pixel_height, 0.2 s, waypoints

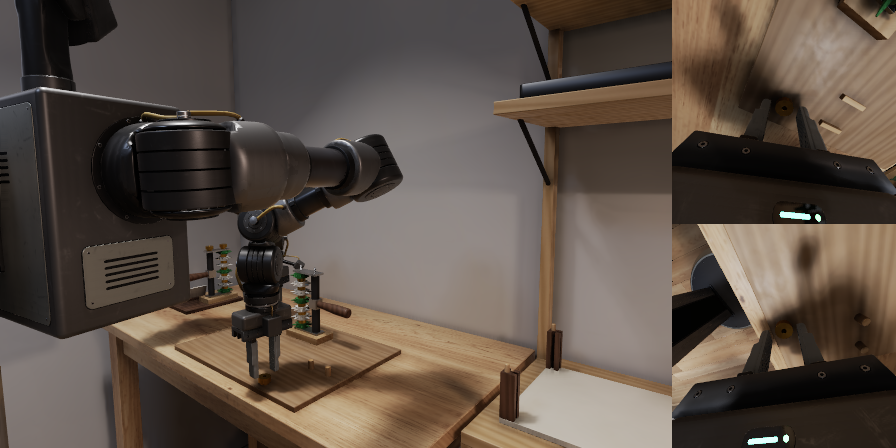R -148 373 816, 0 100 0, 74 0 67, 36. L -187 376 1202, 0 100 0, -46 0 -89, 37. Base. Camera 418, 0 11 99, 100 2 0

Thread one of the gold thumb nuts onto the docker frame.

R263366045 L271312031 B500500500
